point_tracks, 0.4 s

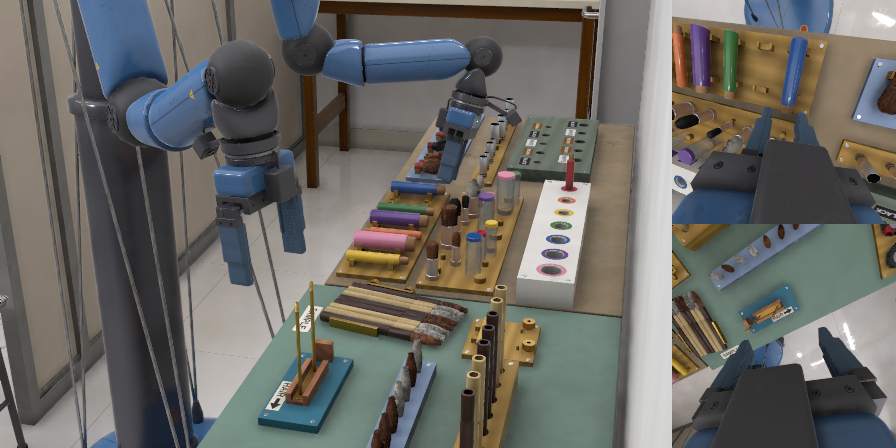R -81 41 1198, 12 94 33, -56 33 -76, 94. L 210 -95 1879, -26 95 20, 28 -13 95, 34. Base. Camera 704, -2 -92 -39
0: (252.5, 160.9, 1.159)
1: (295.2, 240.5, 1.242)
2: (237.2, 275.0, 1.155)
10: (465.1, 110.1, 1.855)
11: (449.5, 171.0, 1.905)
12: (444.3, 173.3, 1.853)
base: (0.000, 0.000, 0.000)

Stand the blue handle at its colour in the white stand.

0: (252.8, 161.0, 1.159)
1: (295.5, 240.6, 1.242)
2: (237.5, 275.1, 1.155)
10: (466.1, 124.2, 1.861)
11: (447.4, 184.8, 1.896)
12: (445.5, 185.8, 1.876)
